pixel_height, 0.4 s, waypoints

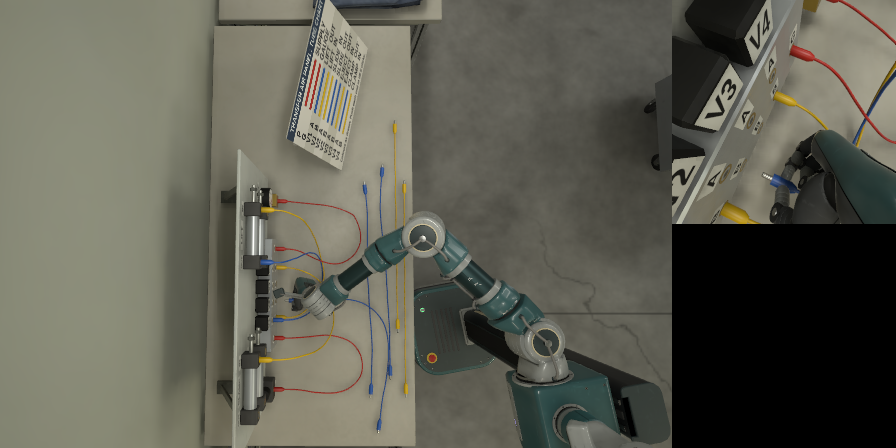R -133 1267 -145, -36 74 -56, -1 60 80, 0, tips 18 36 106, 18 56 108, 7 45 63, -10 42 56, -20 38 54. Camera 1320, 0 100 7, 100 0 0

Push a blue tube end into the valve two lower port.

R291301053500499496501t503521486i505479484m500500500r499499500l501500500
